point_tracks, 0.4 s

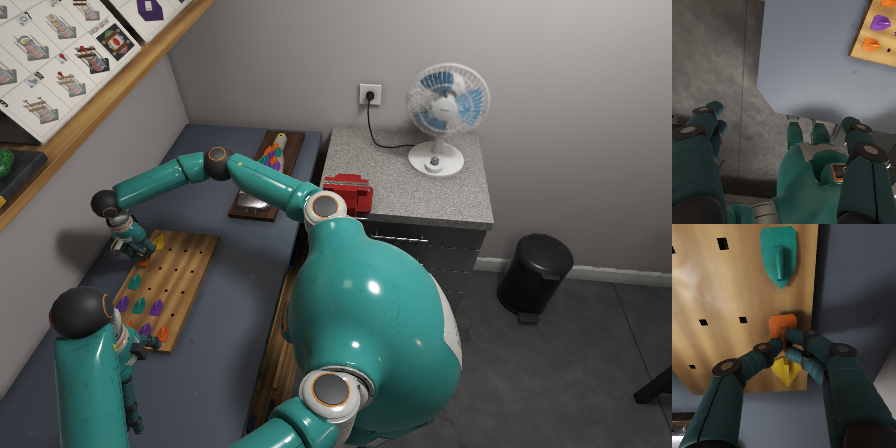R -573 91 1233, 2 60 80, -99 -9 10, 1, tips 0 -9 146, 12 10 146, -12 8 147. L -341 281 732, 2 69 73, -2 -73 69, 126, tips 0 75 145, 12 -74 147, -12 -74 147. Base. Camera 1002, -2 -69 -73
0: (125.6, 229.6, 1.137)
1: (146.1, 253.7, 1.232)
2: (139.5, 253.0, 1.234)
3: (0.000, -0.009, 0.146)
4: (0.012, 0.010, 0.146)
5: (-0.012, 0.008, 0.147)
10: (115.2, 350.2, 0.645)
11: (154.1, 343.2, 0.782)
12: (129.3, 425.3, 0.682)
13: (0.000, 0.075, 0.145)
14: (0.012, -0.074, 0.147)
15: (-0.012, -0.074, 0.147)
base: (0.000, 0.000, 0.000)

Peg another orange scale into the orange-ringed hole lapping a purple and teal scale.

0: (130.8, 209.0, 1.122)
1: (151.0, 235.0, 1.216)
2: (144.6, 234.3, 1.218)
3: (0.000, -0.003, 0.143)
4: (0.012, 0.006, 0.145)
5: (-0.012, 0.004, 0.145)
10: (115.3, 350.2, 0.645)
11: (154.1, 343.2, 0.782)
12: (129.4, 425.3, 0.682)
